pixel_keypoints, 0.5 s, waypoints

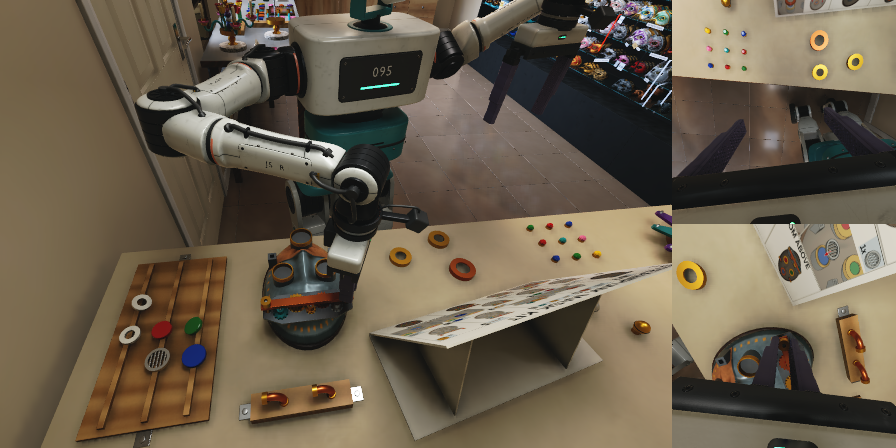R 23 121 580, -4 71 70, -30 66 -69, 17. L 392 -245 689, -4 71 70, -93 24 -29, 128. Base. Camera 610, 4 -71 -70

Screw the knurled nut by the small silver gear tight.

R517533498518591489506602509 L704243500 B500500500
